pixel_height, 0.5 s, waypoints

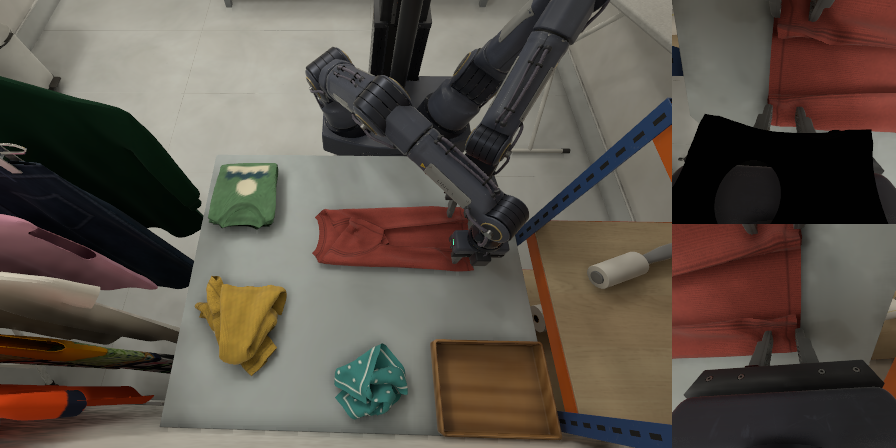R 299 800 279, 0 100 0, 100 0 -2, 32. L 304 799 405, 0 98 -20, -100 0 2, 33. Base. Camera 817, -2 91 42, 100 2 0

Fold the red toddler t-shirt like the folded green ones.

R463258014500500500503 L458212016 B500500500
